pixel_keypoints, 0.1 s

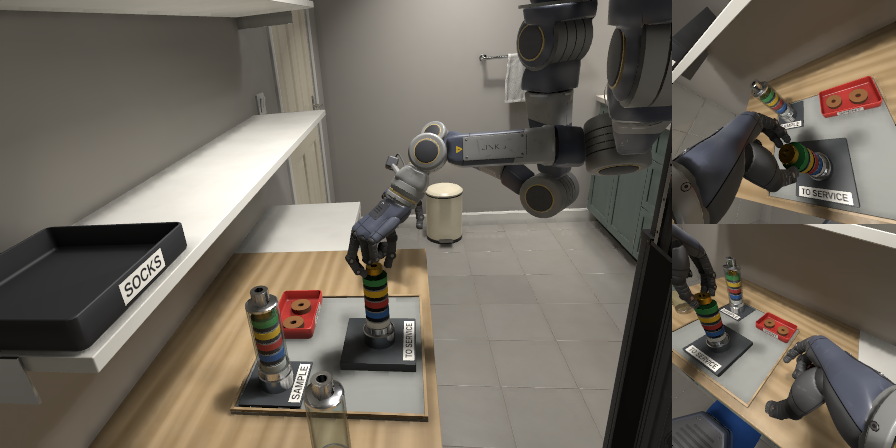R 162 5 1087, 11 99 -3, -99 11 -1, 45, tips 15 6 125, 15 87 125, 6 44 74, -10 40 66, -21 39 59. L 76 80 867, 11 91 41, 95 -22 24, 38, tips 16 -20 124, 24 -73 125, 6 -73 125, -10 -40 66, -21 -39 59. Base. Camera 632, -10 -91 -40

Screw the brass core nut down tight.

R559429500576499500553503500t501500500i500500500m500500500r500500500l500500500 L532476500546550511526568488t500501500i500500500m500500500r500499499l500500500 B500500500
